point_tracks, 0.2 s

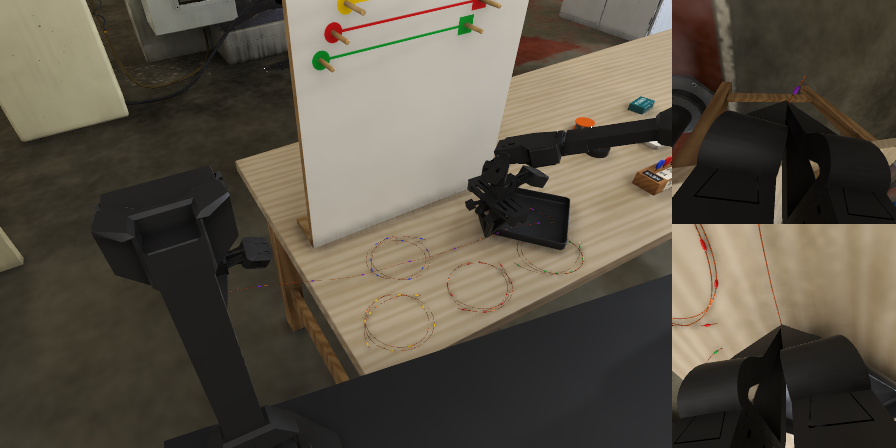R 337 19 985, 6 77 63, -38 -57 73, 0. L -225 136 825, -6 55 83, -33 -80 50, 0. Camera 1476, -5 -74 -67
0: (497.1, 187.0, 0.909)
1: (491.0, 234.4, 0.978)
2: (485.2, 229.1, 0.992)
10: (200.8, 266.0, 0.725)
11: (212.1, 291.9, 0.830)
12: (214.2, 301.4, 0.820)

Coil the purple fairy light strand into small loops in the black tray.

0: (498.2, 183.8, 0.903)
1: (492.1, 231.7, 0.972)
2: (486.3, 226.5, 0.986)
10: (200.8, 266.0, 0.725)
11: (212.0, 291.8, 0.830)
12: (214.2, 301.4, 0.820)
